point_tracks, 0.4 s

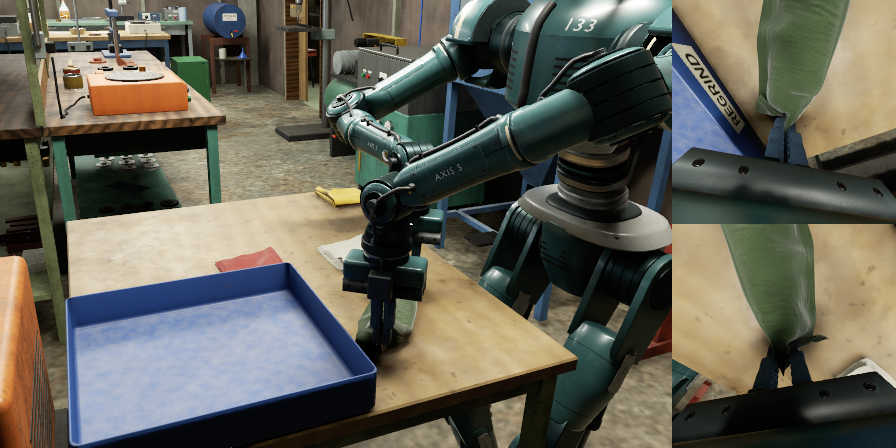R 122 90 1069, -2 93 37, -97 -10 20, 16. L 67 160 884, -2 93 36, 96 11 -24, 4. Base. Camera 518, 2 -93 -37
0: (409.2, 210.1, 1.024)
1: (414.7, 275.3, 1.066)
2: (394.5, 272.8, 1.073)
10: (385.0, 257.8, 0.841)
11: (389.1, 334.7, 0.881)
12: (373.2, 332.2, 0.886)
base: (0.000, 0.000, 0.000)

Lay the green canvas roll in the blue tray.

0: (408.9, 210.7, 1.025)
1: (412.3, 275.5, 1.067)
2: (396.7, 273.6, 1.072)
10: (385.0, 257.7, 0.840)
11: (388.0, 334.3, 0.881)
12: (374.4, 332.2, 0.886)
